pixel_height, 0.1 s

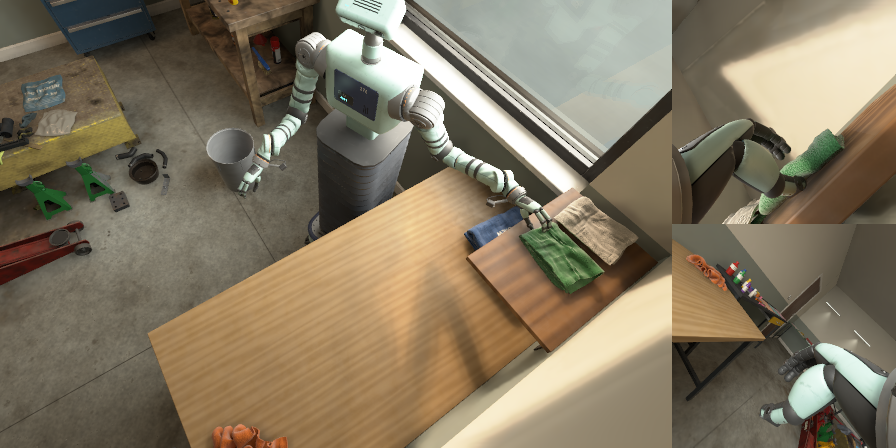R -306 1166 777, -24 93 -30, -58 -38 -72, 43, tips 13 12 105, 18 67 105, 3 67 105. L 696 1022 555, 42 54 -73, -27 84 47, 34, tips 13 -16 105, 18 -62 105, 4 -62 105. Base. Camera 1342, 2 88 48, 100 -3 0

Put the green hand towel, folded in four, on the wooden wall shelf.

R248191176t500500500m500500500 L536226319501500501506t500507500i500500500m500499500 B500500500
